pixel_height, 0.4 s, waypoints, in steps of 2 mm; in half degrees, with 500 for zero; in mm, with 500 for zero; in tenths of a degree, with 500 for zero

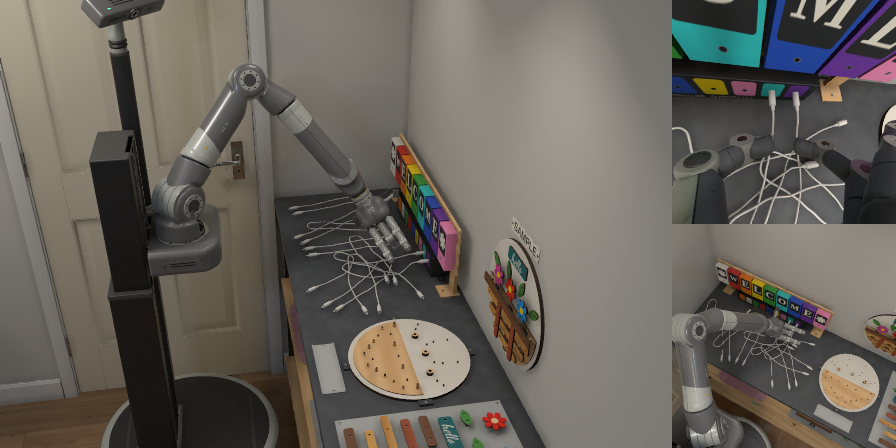R 182 1213 1946, 58 79 -19, 4 -25 -97, 21, tips 0 -23 158, 30 125 157, 0 21 160, -30 123 159. Base. Camera 2144, 0 50 86, 100 1 0

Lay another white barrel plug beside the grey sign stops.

R390242471505548505501t500500500i500500500m500500500r500502498 B500500500
